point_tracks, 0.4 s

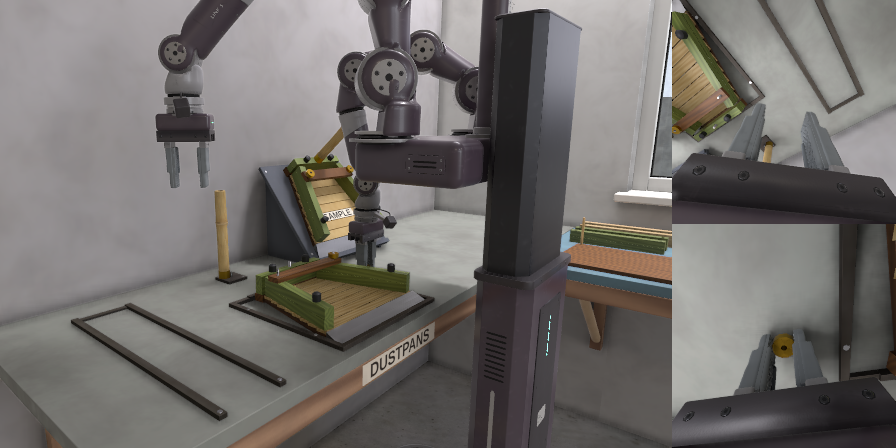R 80 109 1266, 0 98 21, -65 16 -74, 24. L -275 -81 887, 0 98 21, -100 2 -6, 43. Base. Camera 388, 0 -98 -20
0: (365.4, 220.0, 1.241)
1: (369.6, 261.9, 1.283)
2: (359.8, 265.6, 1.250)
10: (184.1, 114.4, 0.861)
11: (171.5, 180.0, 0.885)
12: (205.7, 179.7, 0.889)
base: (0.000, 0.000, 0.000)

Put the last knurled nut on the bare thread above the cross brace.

0: (360.1, 192.5, 1.212)
1: (362.3, 237.2, 1.244)
2: (357.6, 238.6, 1.229)
10: (184.2, 114.3, 0.861)
11: (171.6, 180.0, 0.884)
12: (205.7, 179.6, 0.888)
